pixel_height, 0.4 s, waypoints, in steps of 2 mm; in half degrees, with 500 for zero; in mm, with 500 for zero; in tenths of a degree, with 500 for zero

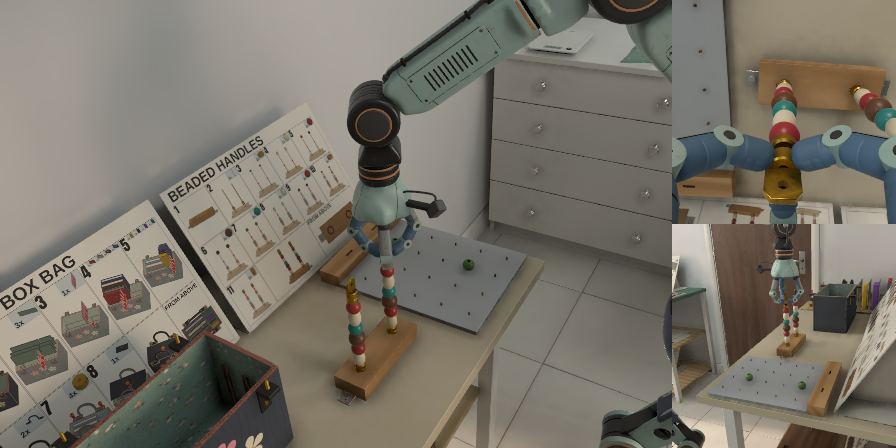R 17 621 809, 1 100 0, -87 1 -49, 14, tips 0 -15 132, 13 7 132, -13 7 132. Base. Camera 1610, -6 56 83, 99 10 0

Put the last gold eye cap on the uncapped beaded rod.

R386259493500500500487t500503499i496498498m505497497 B500500500
